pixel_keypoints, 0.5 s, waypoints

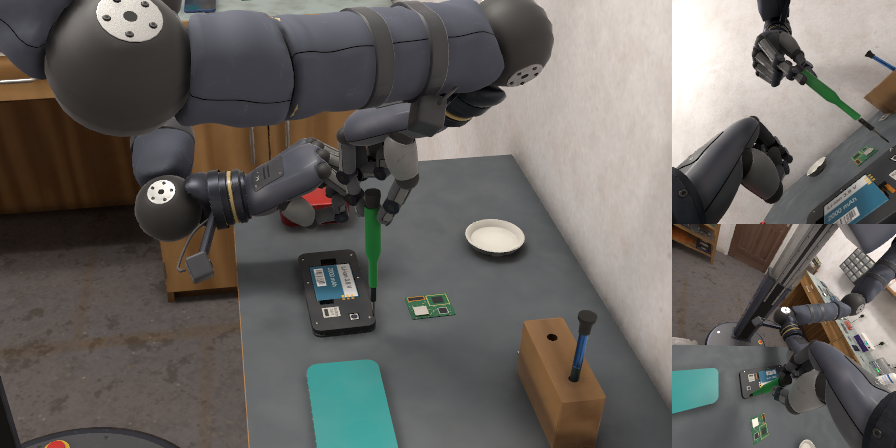R 38 -16 854, -1 81 59, -85 -32 42, 2, tips 17 35 124, 17 59 125, 6 45 63, -10 43 56, -22 42 50. L 36 -20 985, 85 30 43, -50 68 53, 0, tips 21 -44 80, 18 -48 125, 6 -43 74, -10 -40 67, -22 -39 60. Base. Camera 1489, -1 -83 -56

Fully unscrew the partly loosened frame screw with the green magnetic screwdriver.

R536315489538483493530467497t503521491i502477490m500500500r500499500l500500500 L437420500t500500499i500500500m500500500r500500500l500500500 B500500500
